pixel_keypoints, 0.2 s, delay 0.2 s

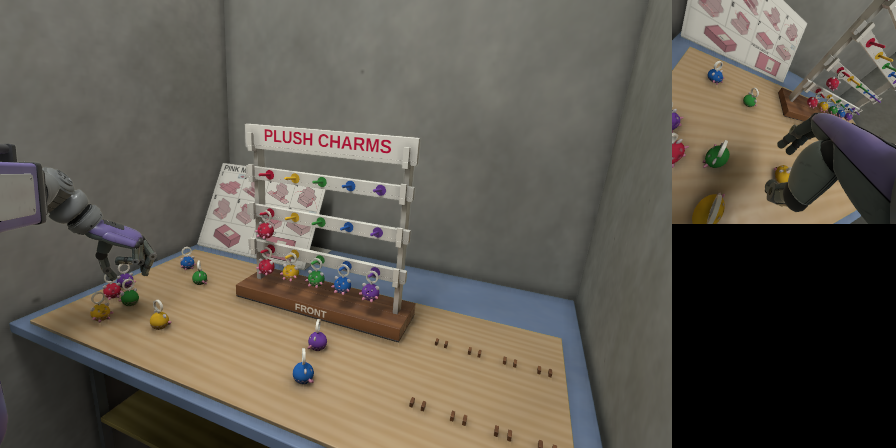R -453 104 898, -3 94 34, 86 -15 49, 46, tips 15 17 122, 24 78 123, 6 78 123, -8 31 79, -18 32 70. Base. Camera 515, 4 -95 -30

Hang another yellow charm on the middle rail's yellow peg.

R257514513246598499281584520t500500500i500499500m500500500r500500499l500500501 B500500500
